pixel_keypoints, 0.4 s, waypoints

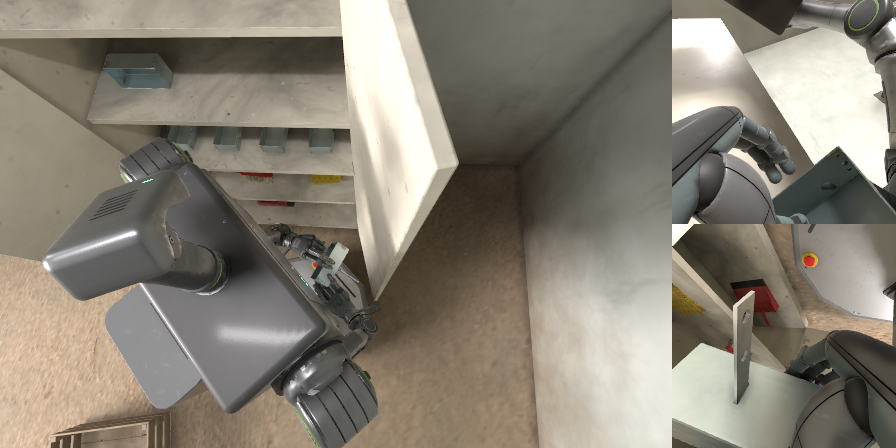R -37 200 1314, -56 -82 -11, -29 7 96, 85, tips 20 6 149, 25 109 149, 5 109 149, -15 109 144, -33 107 130. L -27 147 1271, 89 46 5, -11 12 99, 41, tips 18 -26 148, 28 -85 149, 8 -86 149, -12 -48 78, -25 -47 70. Camera 1994, -8 -27 -96

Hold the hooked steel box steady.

R507614500492578505486575494t494533496i500481500m500490499r501493500l500500501 L458533498487555502489555493t500501501i500500500m500500500r500500500l500500501
